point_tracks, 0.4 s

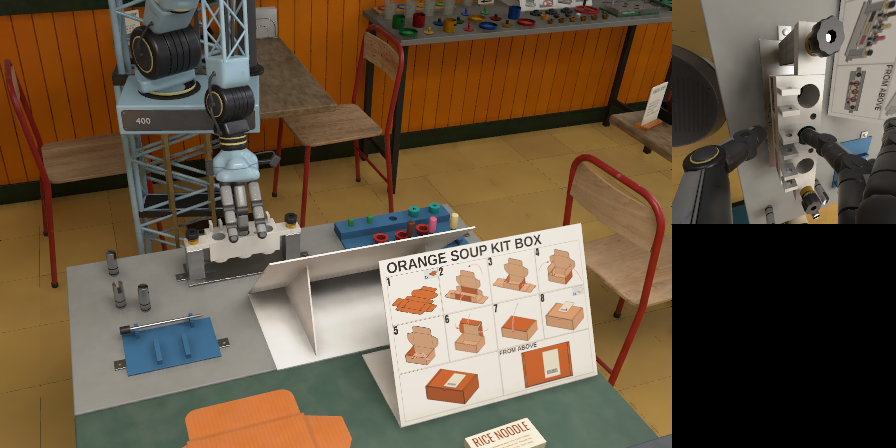R -218 -2 1598, 4 95 31, 26 29 -92, 45, tips 0 -35 176, 30 124 157, 0 33 178, -30 122 159. Base. Camera 1786, 3 -83 -55
0: (235.0, 171.3, 1.561)
1: (237.7, 218.1, 1.628)
2: (241.5, 226.5, 1.568)
3: (0.000, -0.035, 0.176)
4: (0.030, 0.124, 0.157)
5: (0.000, 0.033, 0.178)
6: (-0.030, 0.122, 0.159)
base: (0.000, 0.000, 0.000)

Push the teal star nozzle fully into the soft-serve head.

0: (235.0, 170.8, 1.561)
1: (237.8, 217.6, 1.629)
2: (241.6, 226.0, 1.569)
6: (-0.030, 0.126, 0.156)
